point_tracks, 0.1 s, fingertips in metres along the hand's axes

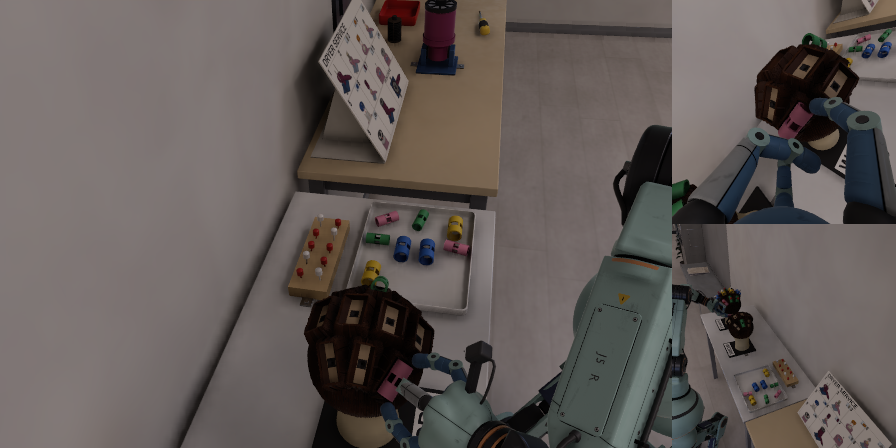R 76 197 755, -54 -24 80, 62 52 58, 58, tips 0 29 102, 35 21 147, -36 21 147. Base. Camera 867, -5 -75 -65
0: (464.1, 429.2, 0.659)
1: (377.7, 367.9, 0.733)
2: (412.7, 391.0, 0.778)
3 thumb: (0.000, 0.029, 0.102)
4 index: (0.035, 0.021, 0.147)
5 middle: (-0.036, 0.021, 0.147)
base: (0.000, 0.000, 0.000)

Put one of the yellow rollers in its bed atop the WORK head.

0: (464.1, 429.3, 0.659)
1: (379.1, 368.8, 0.734)
2: (411.5, 390.2, 0.776)
4 index: (0.031, 0.019, 0.147)
5 middle: (-0.032, 0.019, 0.147)
